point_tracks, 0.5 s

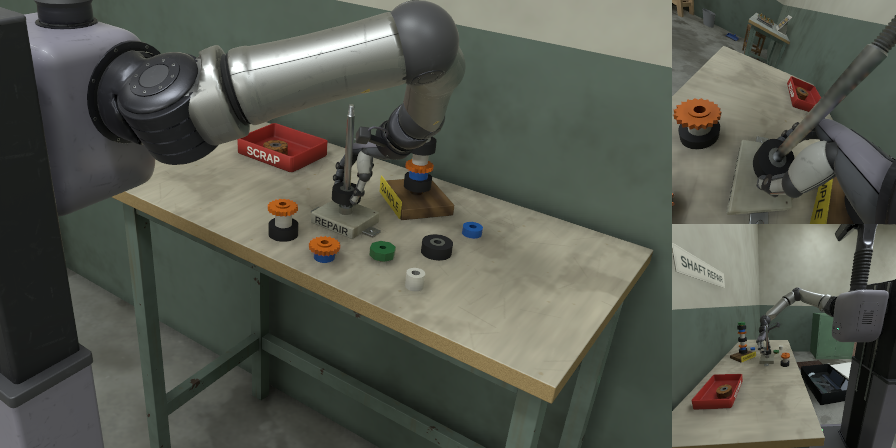R 20 -57 1209, -36 87 33, -39 -46 80, 44, tips 13 9 105, 20 65 105, 5 65 106, -9 36 47. Base. Camera 1396, 4 -87 -48
0: (373.0, 124.3, 1.169)
1: (354.2, 197.3, 1.184)
2: (339.3, 181.4, 1.235)
3: (0.013, 0.009, 0.105)
4: (0.020, 0.065, 0.105)
5: (0.005, 0.065, 0.106)
6: (-0.009, 0.036, 0.047)
base: (0.000, 0.000, 0.000)

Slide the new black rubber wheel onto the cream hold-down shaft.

0: (371.9, 131.4, 1.175)
1: (351.6, 202.1, 1.196)
2: (340.1, 189.5, 1.235)
3: (0.013, 0.010, 0.105)
5: (0.005, 0.064, 0.105)
